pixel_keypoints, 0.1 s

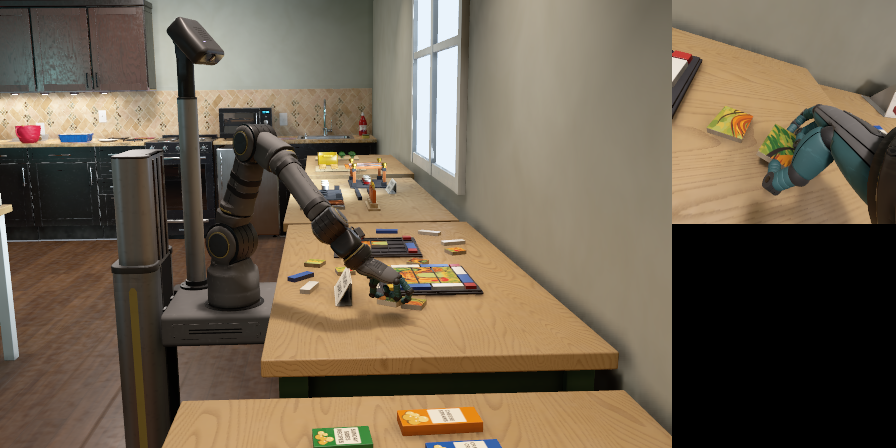R 122 169 1478, 22 86 47, 82 10 -56, 28, tips 13 12 91, 13 68 92, 5 37 56. Base. Camera 476, -1 -98 -19

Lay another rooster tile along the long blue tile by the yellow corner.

R551526535549592530563594540t500505499i501495499m500500498 B500500500
